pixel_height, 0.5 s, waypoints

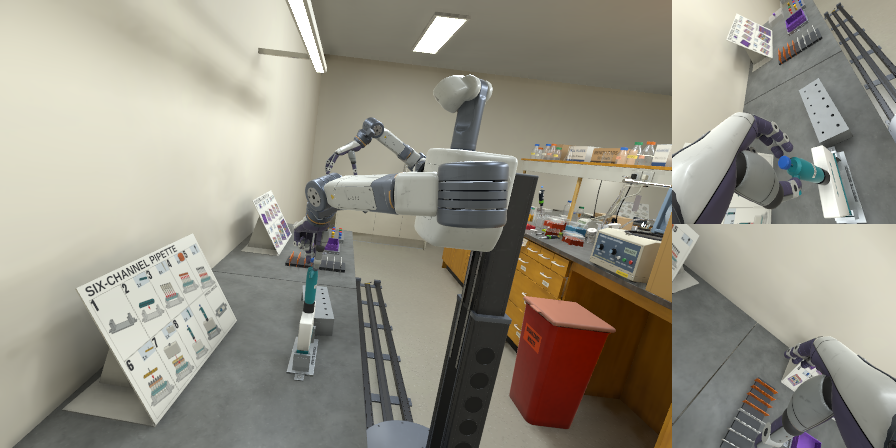R 37 102 1435, 0 100 0, -100 0 -2, 96, tips 15 -12 123, 21 106 124, 4 106 125, -13 107 122, -28 104 102. L -22 291 838, 0 100 0, 26 0 -96, 34, tips 15 -22 124, 24 -71 126, 6 -71 125, -10 -39 65, -21 -39 58. Base. Camera 565, 3 22 98, 99 -12 0

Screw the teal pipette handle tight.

R341172462 L313260274500617500499t500501500i500500500m500500500r500499500l500500501 B500500500
